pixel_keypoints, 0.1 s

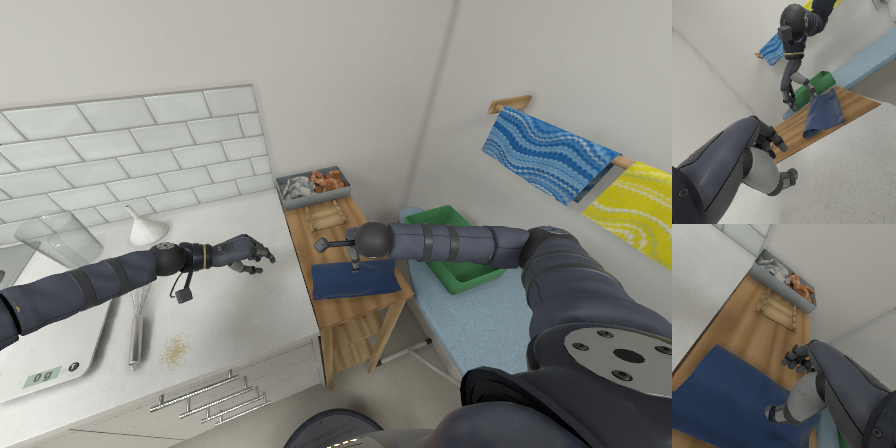R 48 93 666, 0 70 72, -10 -71 69, 67, tips 15 7 125, 21 88 126, 5 90 126, -13 89 121, -28 91 109. L -194 112 641, 45 46 76, -79 61 10, 17, tips 15 -25 124, 15 -69 125, 6 -44 74, -10 -40 66, -22 -39 60. Base. Head -20 46. Camera 1512, 0 -70 -72

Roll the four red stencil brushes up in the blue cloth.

R518509513518569516514536506t500505500i500498500m500498500r500498500l500498500 L394535500424565499433555501t500500500i500500500m500500500r500500500l500500499 B500500500
